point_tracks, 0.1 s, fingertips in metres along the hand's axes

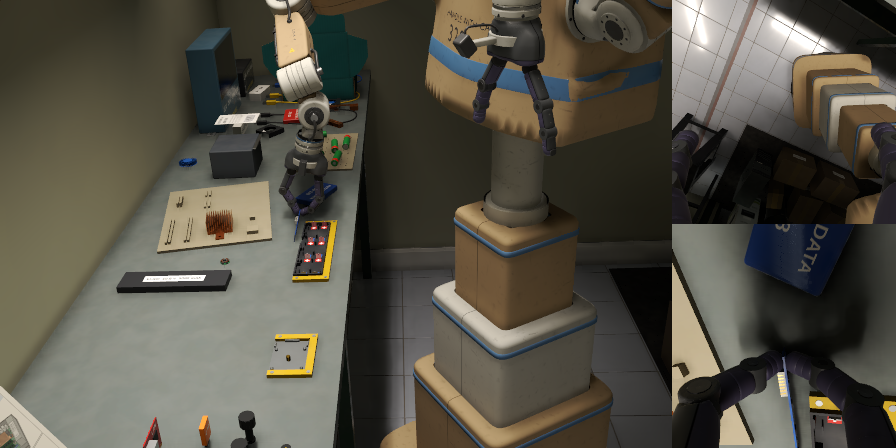R -79 -32 1622, -14 86 50, 97 23 -12, 0, tips 0 -8 144, 0 8 145. L 236 -128 981, 8 88 46, -43 -38 81, 126, tips 0 75 146, 0 -74 147. Base. Camera 730, -8 -88 -46
0: (305.8, 159.6, 1.563)
1: (294.7, 207.4, 1.623)
2: (303.4, 209.5, 1.621)
3 thumb: (0.000, -0.008, 0.144)
4 index: (0.000, 0.008, 0.145)
10: (514.5, 37.3, 0.926)
11: (479.0, 112.8, 1.041)
12: (548.0, 143.4, 0.922)
13 thumb: (0.000, 0.075, 0.146)
14 index: (0.000, -0.074, 0.147)
base: (0.000, 0.000, 0.000)

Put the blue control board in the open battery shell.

0: (302.8, 159.2, 1.563)
1: (294.9, 207.7, 1.624)
2: (303.7, 209.3, 1.621)
3 thumb: (0.000, -0.007, 0.144)
4 index: (0.000, 0.006, 0.144)
10: (514.7, 37.4, 0.926)
11: (479.1, 112.9, 1.040)
12: (548.2, 143.5, 0.921)
